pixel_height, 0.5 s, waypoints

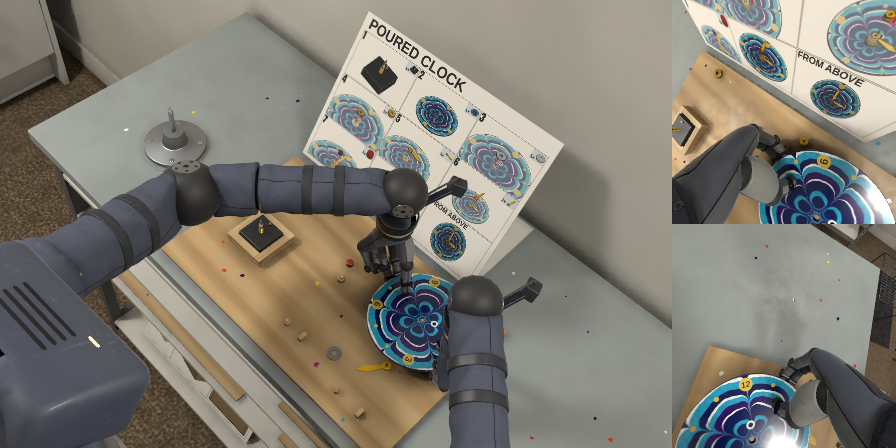R 240 1071 541, -25 82 52, 35 58 -74, 13, tips 15 33 124, 23 63 125, 6 59 125, -10 40 58, -21 40 52. L 176 1073 673, 24 82 -52, 35 -58 -74, 14, tips 15 -31 124, 23 -62 125, 6 -57 125, -10 -41 57, -22 -41 52. Base. Camera 1112, 5 80 59, 100 -6 0

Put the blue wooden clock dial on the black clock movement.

R451351070500499500487t501508498i499496499m499496498r499501499l500502498 L404278069501499500487t501491498i500504498m499506497r499499499l500499499 B500500500
